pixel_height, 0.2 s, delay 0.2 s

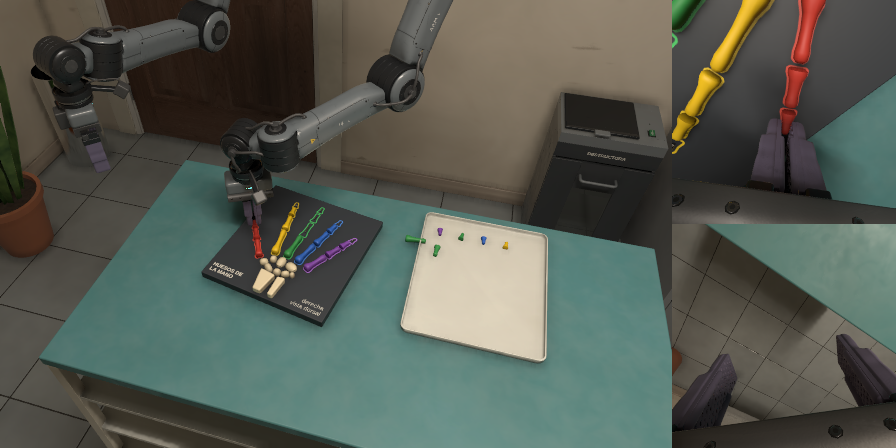R -494 706 897, 0 100 0, 46 0 -89, 94. L -181 858 858, 0 100 -1, -98 0 -20, 8. Base. Camera 892, 0 72 70, 100 0 0

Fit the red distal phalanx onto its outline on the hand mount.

R096150187 L253216033501500500515 B500500500
